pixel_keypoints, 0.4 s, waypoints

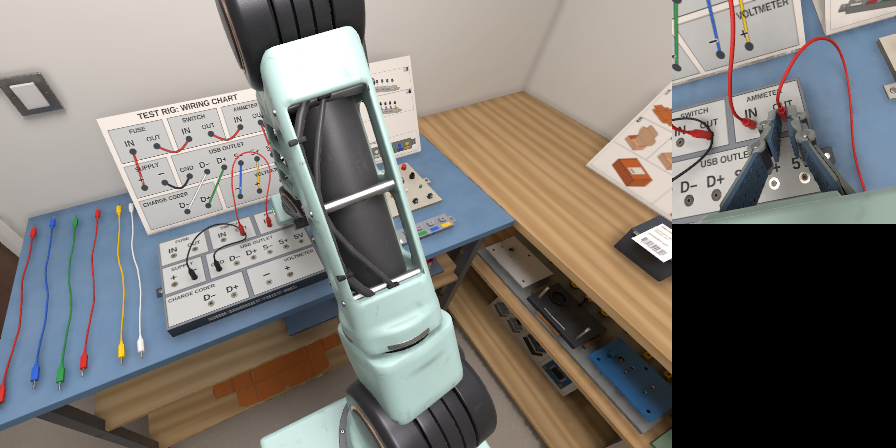R -122 -24 842, -24 11 96, 91 -32 27, 11. Base. Camera 683, 0 -66 -75

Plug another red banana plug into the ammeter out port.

R458480514448493514457489511 B500500500
